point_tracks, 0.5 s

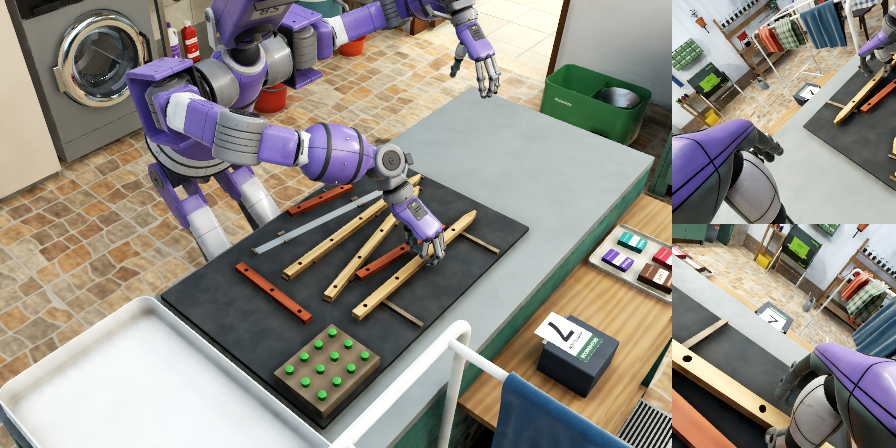R 182 62 1393, 0 76 65, 74 43 -51, 32, tips 16 24 124, 24 71 125, 6 70 125, -10 41 66. L 322 -341 1585, 0 76 65, -54 -55 64, 96, tips 15 12 123, 21 -106 124, 4 -106 125, -13 -107 122. Base. Camera 1007, 0 -76 -65
0: (425.5, 208.3, 1.315)
1: (410.8, 246.5, 1.406)
2: (430.6, 257.6, 1.380)
3: (0.016, 0.024, 0.124)
4: (0.024, 0.071, 0.125)
5: (0.006, 0.070, 0.125)
6: (-0.010, 0.041, 0.066)
10: (475.0, 34.9, 1.507)
11: (452.4, 72.2, 1.622)
12: (484.6, 92.0, 1.548)
13: (0.015, 0.012, 0.123)
14: (0.021, -0.106, 0.124)
15: (0.004, -0.106, 0.125)
16: (-0.013, -0.107, 0.122)
base: (0.000, 0.000, 0.000)

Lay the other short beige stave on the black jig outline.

0: (425.2, 212.7, 1.322)
1: (410.6, 250.3, 1.413)
2: (430.5, 261.6, 1.387)
3: (0.015, 0.024, 0.124)
4: (0.024, 0.072, 0.125)
10: (474.9, 34.8, 1.507)
11: (452.3, 72.1, 1.622)
12: (484.5, 91.9, 1.548)
